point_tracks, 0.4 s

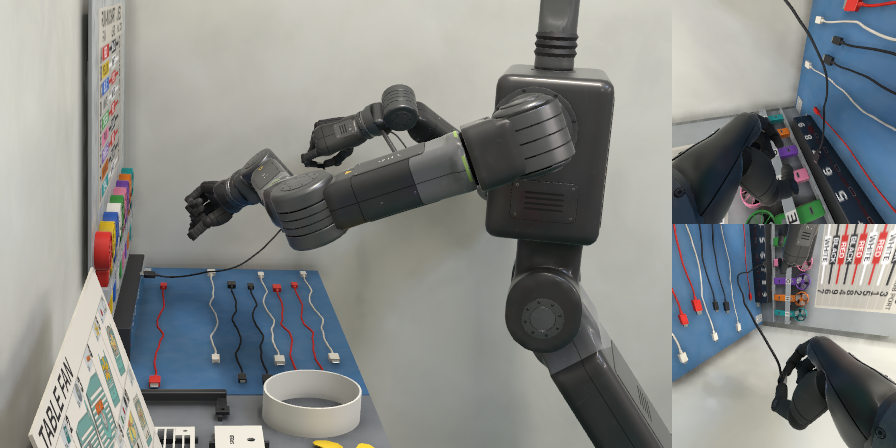R -37 -122 2038, -37 45 81, -89 5 -44, 5, tips 18 33 107, 18 60 109, 6 45 61, -11 44 55, -23 42 50. L -276 20 1819, -79 61 6, 11 23 -97, 14, tips 17 -26 107, 17 -67 108, 6 -44 74, -10 -41 66, -21 -39 60. Base. Camera 601, 6 -97 -23
0: (338.9, 133.9, 1.941)
1: (322.5, 164.1, 2.044)
2: (311.7, 164.5, 2.033)
3: (0.018, 0.033, 0.107)
4: (0.018, 0.060, 0.109)
5: (0.006, 0.045, 0.061)
6: (-0.011, 0.044, 0.055)
7: (-0.023, 0.042, 0.050)
10: (237.0, 194.3, 1.812)
11: (185.6, 235.9, 1.802)
12: (186.3, 231.4, 1.835)
13: (0.017, -0.026, 0.107)
14: (0.017, -0.067, 0.108)
15: (0.006, -0.044, 0.074)
16: (-0.010, -0.041, 0.066)
17: (-0.021, -0.039, 0.060)
base: (0.000, 0.000, 0.000)

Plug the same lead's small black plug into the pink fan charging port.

0: (352.1, 167.5, 1.976)
1: (336.0, 195.5, 2.079)
2: (327.4, 195.8, 2.071)
3: (0.019, 0.045, 0.100)
4: (0.020, 0.050, 0.104)
5: (0.006, 0.045, 0.062)
6: (-0.011, 0.044, 0.054)
7: (-0.022, 0.042, 0.050)
10: (236.8, 194.3, 1.812)
11: (185.4, 235.9, 1.802)
12: (186.1, 231.4, 1.835)
14: (0.017, -0.066, 0.108)
